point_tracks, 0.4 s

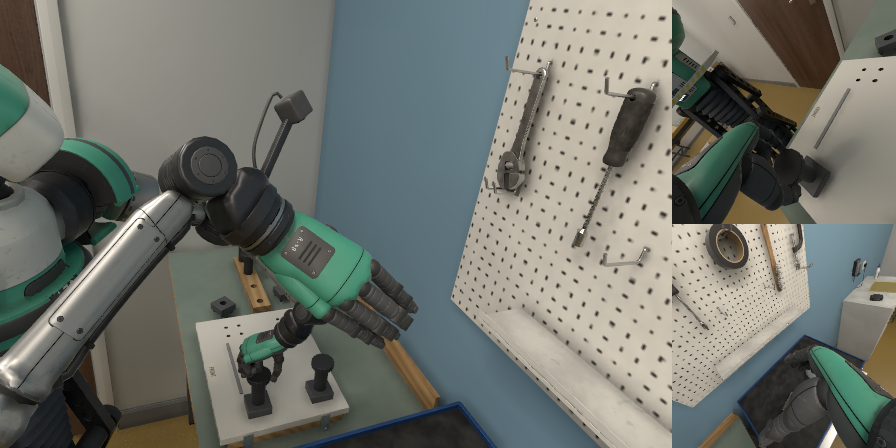R 31 65 511, 32 36 87, 75 46 -47, 96, tips 15 -12 123, 21 106 124, 4 106 125, -13 107 122, -28 104 102. L -170 330 1000, -11 90 42, 99 14 -3, 33, tips 15 -13 124, 15 -78 125, 7 -45 63, -11 -43 56, -22 -42 51. Base. Camera 852, 11 -89 -44
0: (326.4, 246.5, 0.406)
1: (324.2, 255.0, 0.538)
2: (405.1, 309.4, 0.483)
3: (0.015, -0.012, 0.123)
4: (0.021, 0.106, 0.124)
5: (0.004, 0.106, 0.125)
6: (-0.013, 0.107, 0.122)
7: (-0.028, 0.104, 0.102)
10: (259.6, 329.4, 0.949)
11: (269.3, 375.2, 0.999)
12: (245.2, 371.7, 1.000)
13: (0.015, -0.013, 0.124)
14: (0.015, -0.078, 0.125)
15: (0.007, -0.045, 0.063)
16: (-0.011, -0.043, 0.056)
17: (-0.022, -0.042, 0.051)
base: (0.000, 0.000, 0.000)

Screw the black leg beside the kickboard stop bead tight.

0: (326.3, 246.3, 0.406)
1: (324.2, 254.8, 0.538)
2: (405.0, 309.2, 0.484)
10: (259.6, 329.3, 0.947)
11: (270.3, 368.5, 1.015)
12: (244.5, 377.9, 0.982)
13: (0.015, -0.007, 0.124)
14: (0.015, -0.085, 0.125)
15: (0.007, -0.045, 0.064)
16: (-0.011, -0.042, 0.057)
17: (-0.022, -0.042, 0.052)
